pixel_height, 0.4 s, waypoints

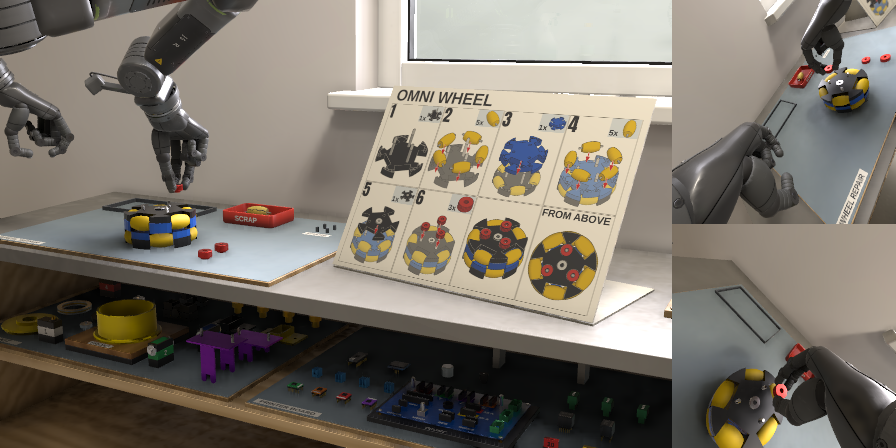R -270 257 1447, 1 100 -1, 29 1 96, 13, tips 14 33 124, 24 61 125, 6 61 125, -10 43 56, -22 42 51. L -515 226 1517, 0 100 -1, -85 -1 -53, 14, tips 17 -27 106, 17 -67 108, 6 -44 74, -10 -40 66, -21 -39 60. Base. Camera 361, 0 22 98, 100 1 0

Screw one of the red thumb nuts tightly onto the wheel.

R167180105501464501487t501511497i499495499m501495498r500500500l500500500 L040158135500500500499t500500500i500500500m500500500r500500500l500500500 B500500500
